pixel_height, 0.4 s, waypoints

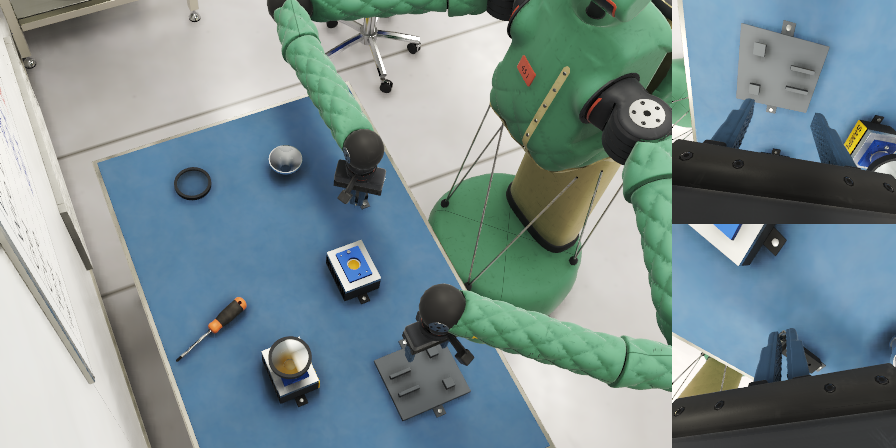R 132 1669 1029, 0 100 1, -98 0 22, 8. L 266 1595 625, 0 100 0, -91 0 -41, 67. Base. Camera 1766, 4 87 50, 100 -5 0

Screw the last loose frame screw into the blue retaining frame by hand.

R359247115500488501499 L426348172500500500500 B500500500
